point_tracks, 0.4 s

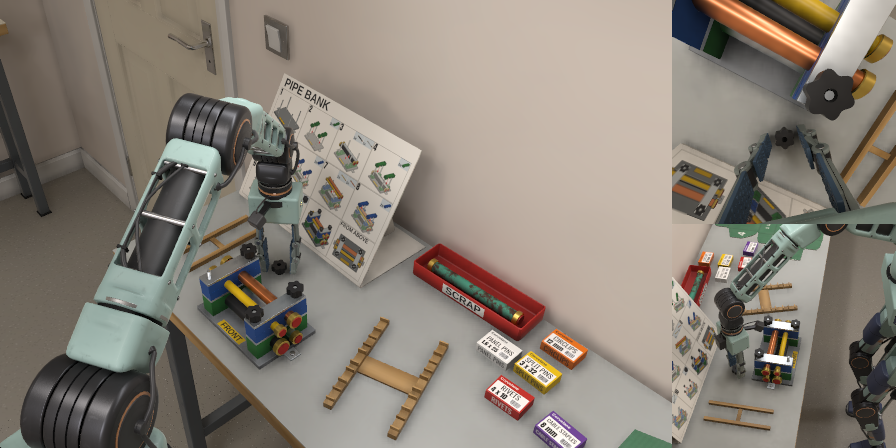R -116 76 1410, -1 78 62, -99 -7 7, 45. Base. Camera 974, 0 -78 -63
0: (275.8, 214.0, 1.335)
1: (294.1, 261.8, 1.407)
2: (262.3, 259.3, 1.412)
base: (0.000, 0.000, 0.000)

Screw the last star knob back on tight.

0: (275.8, 213.5, 1.334)
1: (284.4, 260.6, 1.408)
2: (272.1, 259.6, 1.410)
